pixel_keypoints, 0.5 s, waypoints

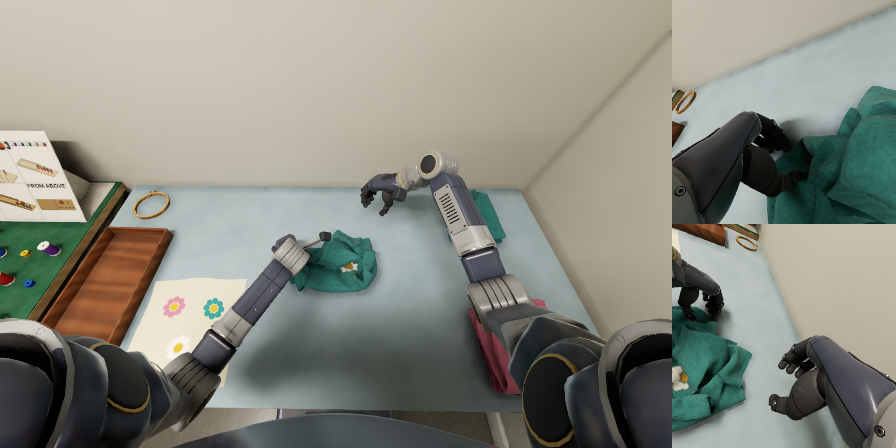R 116 -50 744, -7 63 77, -76 -53 37, 40, tips 14 20 125, 21 74 126, 4 75 125, -13 75 122, -28 77 109. L -124 107 802, 11 56 82, 49 69 -53, 39, tips 15 -19 124, 21 -74 125, 4 -73 124, -13 -75 122, -28 -77 110. Base. Head 0 55. Camera 735, 0 -57 -82

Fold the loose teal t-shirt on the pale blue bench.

R546427500544481503530468498t500500500i500500500m500499501r500500500l500500500 L452521502465558504458541498t500495500i500505500m499503501r500507500l500505500 B500500500
